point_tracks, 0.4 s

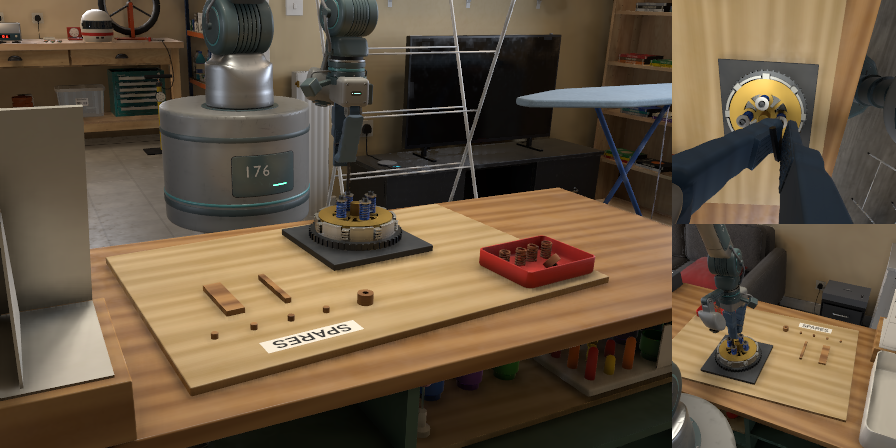R 13 -114 1191, -3 95 31, -27 -31 91, 4. Base. Camera 431, 1 -95 -32
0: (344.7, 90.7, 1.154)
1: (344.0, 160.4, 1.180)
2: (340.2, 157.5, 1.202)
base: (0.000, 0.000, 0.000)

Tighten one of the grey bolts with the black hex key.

0: (346.1, 91.0, 1.159)
1: (340.6, 159.8, 1.190)
2: (347.4, 158.0, 1.205)
